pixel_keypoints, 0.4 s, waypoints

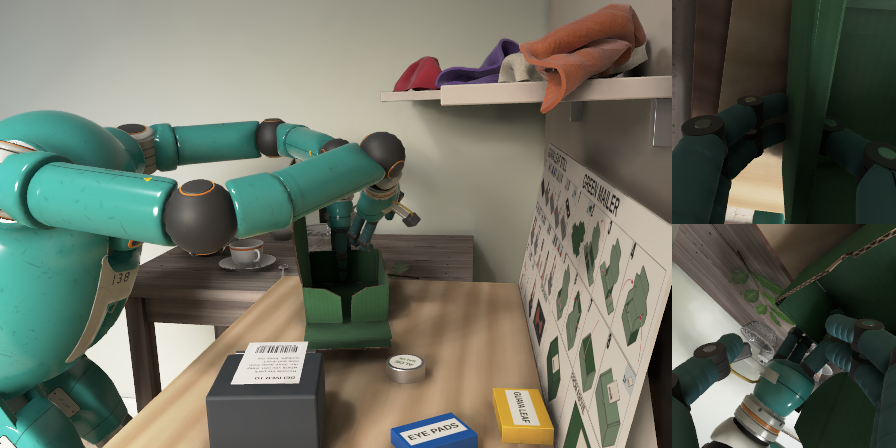R 77 8 1109, 3 48 88, -64 69 -35, 60, tips 0 -39 145, 12 38 147, -12 39 147. L 13 96 1222, 4 99 16, 0 16 -99, 4, tips 0 18 145, 12 -4 145, -12 -4 145. Base. Camera 1192, -4 -98 -21

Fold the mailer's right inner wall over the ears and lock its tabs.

R538464447545496451527538450t500505499i500495500m500495499 L509480513511566515511563510t500501500i500499500m500499500 B500500500
